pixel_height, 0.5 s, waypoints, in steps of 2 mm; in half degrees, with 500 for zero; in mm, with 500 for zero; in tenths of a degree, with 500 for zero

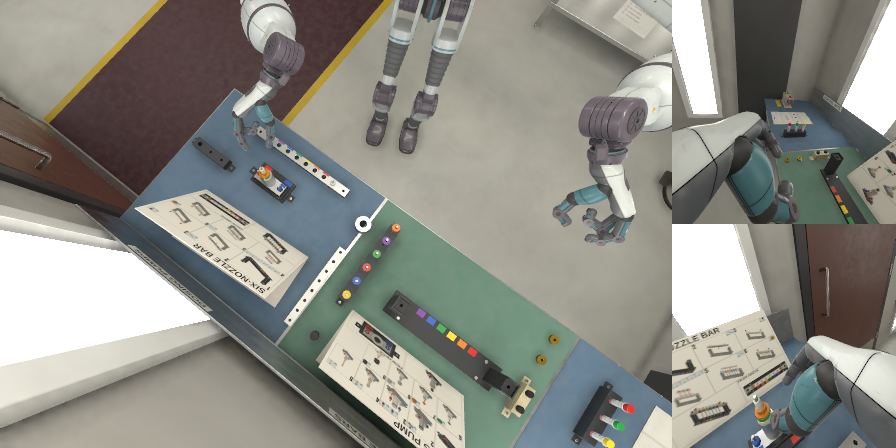R -240 966 422, 8 73 -68, -99 0 -12, 27, tips 21 26 154, 22 92 156, 8 54 96. L 529 798 129, -37 77 -53, -82 0 57, 25, tips 24 -27 133, 25 -89 136, 9 -55 93. Base. Camera 2014, -1 98 18, 100 1 0

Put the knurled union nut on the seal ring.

R256142524500500500592t500461498i511538498m501573558 L573231608500500500499t500500500i500500500m500500500
